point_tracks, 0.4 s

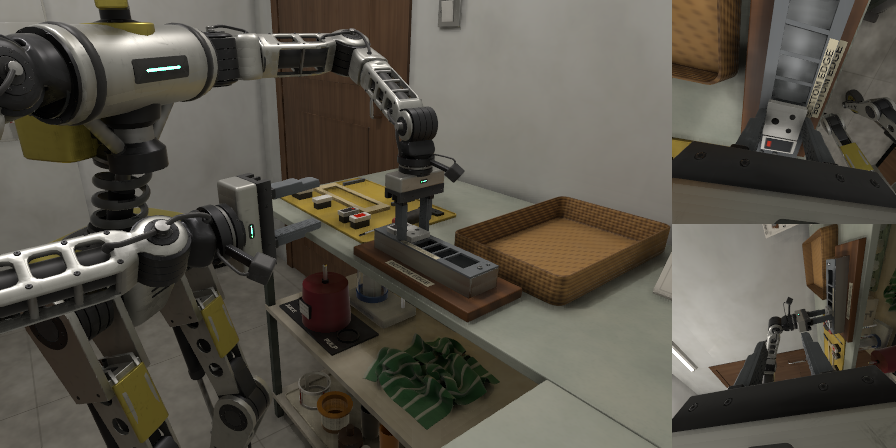R -36 -26 645, 74 -27 61, 2 93 38, 48. L 153 12 951, 2 93 37, -83 22 -50, 48. Base. Camera 1246, -2 -93 -37
0: (230.0, 227.9, 0.572)
1: (307.1, 179.2, 0.632)
2: (309.3, 226.9, 0.658)
10: (414.3, 170.4, 0.907)
11: (398.9, 232.9, 0.934)
12: (424.6, 225.2, 0.968)
base: (0.000, 0.000, 0.000)

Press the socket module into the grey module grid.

0: (230.9, 228.3, 0.572)
1: (307.9, 179.6, 0.632)
2: (310.1, 227.2, 0.658)
10: (414.0, 177.5, 0.912)
11: (400.5, 238.9, 0.941)
12: (422.4, 232.2, 0.971)
